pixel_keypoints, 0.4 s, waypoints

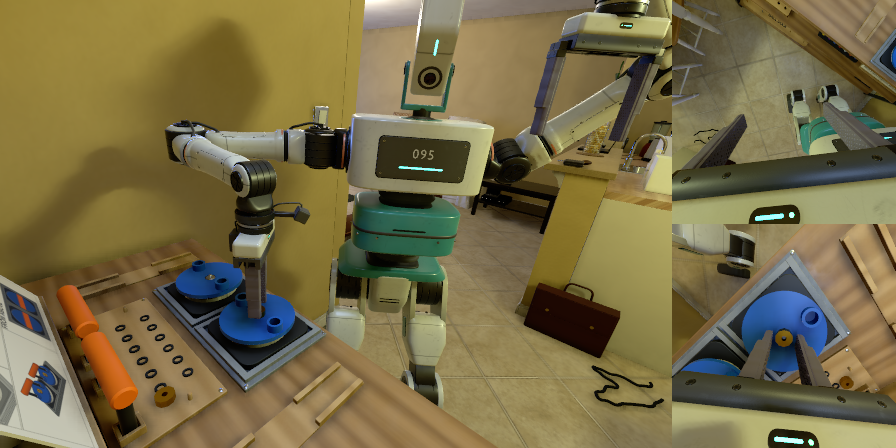R -158 162 634, -7 93 37, 0 37 -93, 38. L 416 -160 540, -7 93 37, -100 -7 0, 128. Base. Camera 1272, 7 -93 -37

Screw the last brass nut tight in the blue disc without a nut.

R406528440404600439414624448 L766243500 B499500500
